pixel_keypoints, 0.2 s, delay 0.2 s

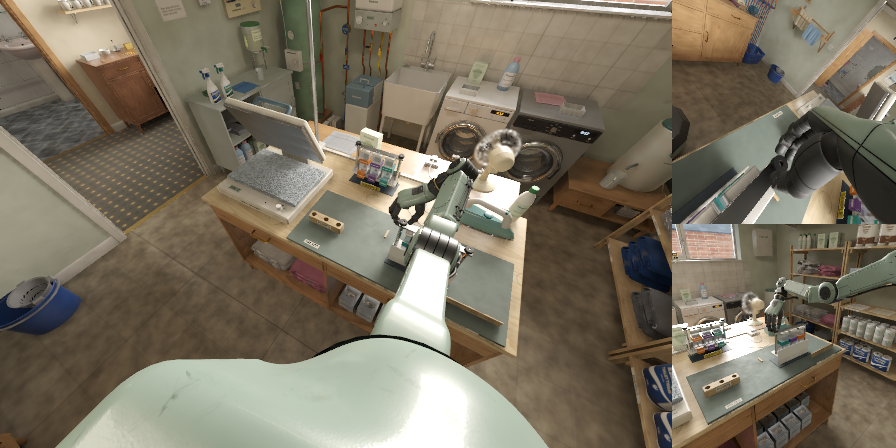R 259 -14 898, 0 63 78, -98 -14 12, 28, tips 19 32 149, 31 79 150, 8 79 150, -13 48 80. Base. Camera 944, 0 -63 -78

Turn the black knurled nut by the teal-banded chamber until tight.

R574459500571495498562491501t500500500i500496500m500492500r500500500 B500500500
